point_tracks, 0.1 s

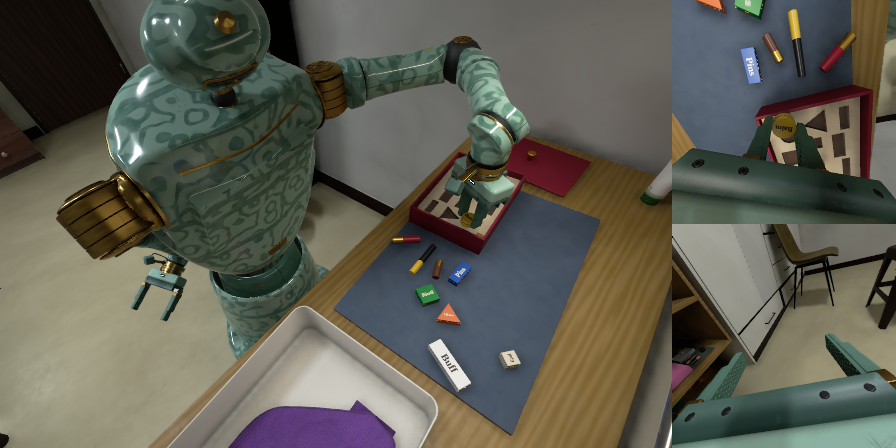R -559 262 1002, -31 88 -37, -93 -19 33, 110. L 282 -17 699, 9 67 74, -40 -66 64, 31. Base. Camera 1367, -9 -66 -74
0: (168.9, 272.9, 1.046)
1: (165.7, 316.0, 0.981)
2: (133.7, 304.2, 1.024)
10: (482.9, 170.3, 0.610)
11: (461.3, 207.5, 0.715)
12: (477.2, 223.0, 0.682)
base: (0.000, 0.000, 0.000)

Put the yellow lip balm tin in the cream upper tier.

10: (486.7, 165.6, 0.615)
11: (464.5, 204.4, 0.718)
12: (481.2, 216.6, 0.691)
